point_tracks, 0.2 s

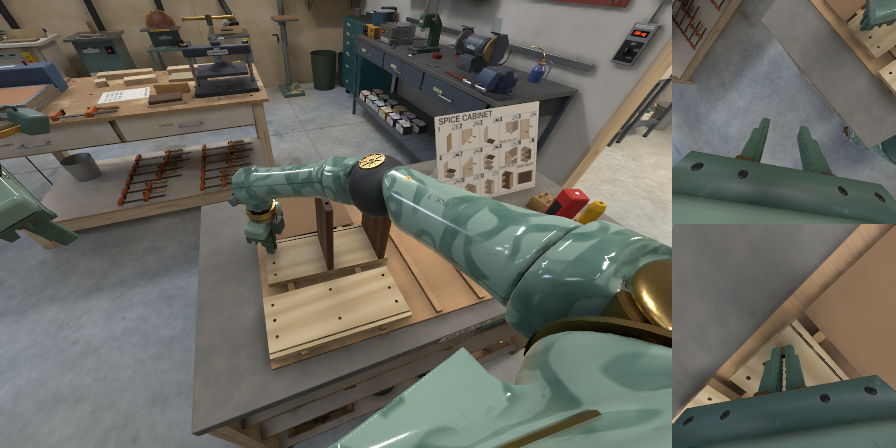R -174 63 695, 0 70 71, 24 -69 68, 6. L -411 3 375, -19 42 89, 77 62 -13, 40. Base. Head -30 45. Camera 1454, 0 -71 -71
0: (261.8, 213.9, 0.610)
1: (268.6, 250.0, 0.686)
2: (272.6, 242.7, 0.704)
10: (-37.8, 177.7, 0.268)
11: (65.9, 237.8, 0.371)
12: (40.0, 212.4, 0.379)
base: (0.000, 0.000, 0.000)
head: (-0.525, 0.786)

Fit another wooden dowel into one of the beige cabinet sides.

0: (263.4, 217.6, 0.620)
1: (270.7, 251.9, 0.698)
2: (273.7, 246.4, 0.712)
10: (-35.8, 177.1, 0.270)
11: (66.8, 237.2, 0.373)
12: (41.0, 211.9, 0.380)
head: (-0.522, 0.785)
